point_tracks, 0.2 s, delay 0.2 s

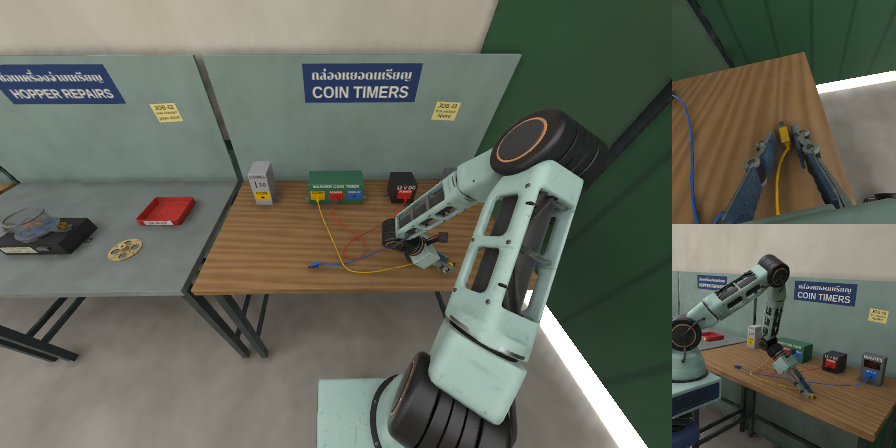R 370 133 758, 76 38 53, 15 69 -71, 29. Base. Camera 650, 0 -71 -70
0: (425.0, 251.2, 0.695)
1: (440.9, 256.5, 0.776)
2: (448.0, 268.2, 0.741)
base: (0.000, 0.000, 0.000)

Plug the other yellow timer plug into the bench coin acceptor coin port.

0: (425.5, 251.3, 0.695)
1: (441.9, 257.7, 0.772)
2: (447.5, 267.1, 0.745)
